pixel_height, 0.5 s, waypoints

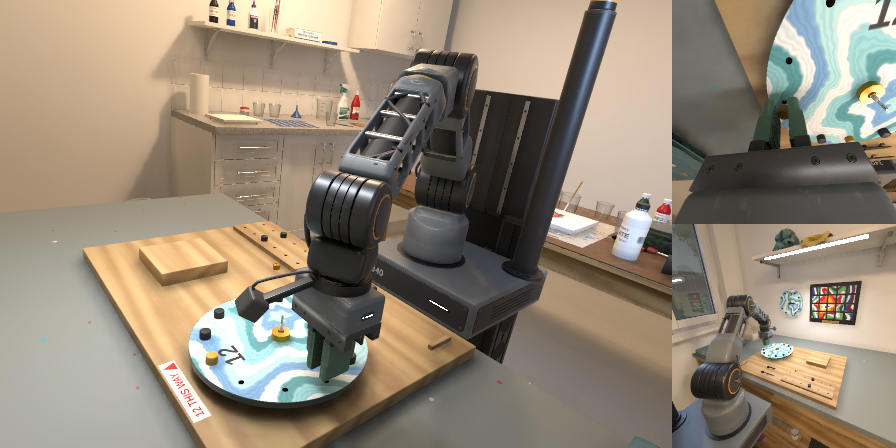R 31 317 416, 0 100 0, -65 0 76, 14. Base. Camera 393, 4 33 94, 99 -12 0

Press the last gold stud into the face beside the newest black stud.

R324368061500500500486 B500500500
